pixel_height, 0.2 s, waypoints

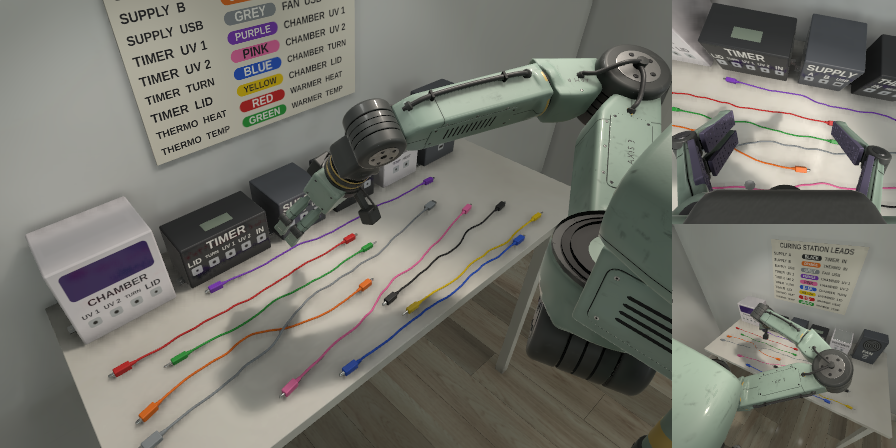R -59 488 621, -41 83 37, 64 -2 77, 114. Base. Camera 647, -2 63 77, 100 3 0

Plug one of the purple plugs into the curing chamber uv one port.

R288226142498472491463 B500500500
